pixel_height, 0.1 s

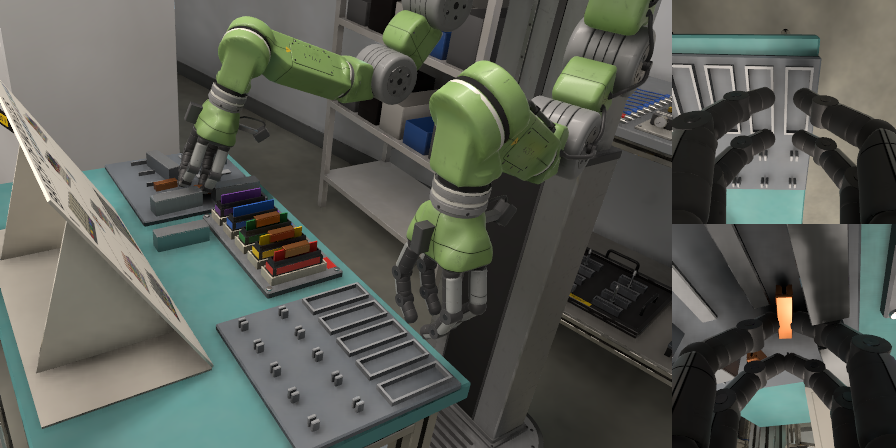R -201 509 969, -34 94 -10, 28 0 -96, 6, tips 18 -10 146, 18 12 146, -18 6 146, -18 -5 146. L 155 447 565, 0 100 0, 52 0 -85, 13, tips 19 14 146, 18 -15 146, -18 -15 146, -18 15 146. Base. Camera 542, 5 51 86, 100 -10 0

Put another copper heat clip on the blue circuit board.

R193180034500500500494t500532479i500455468m500460468r500539467 L431315096500500500501t500500500i500500500m500499500r500500500 B500500500
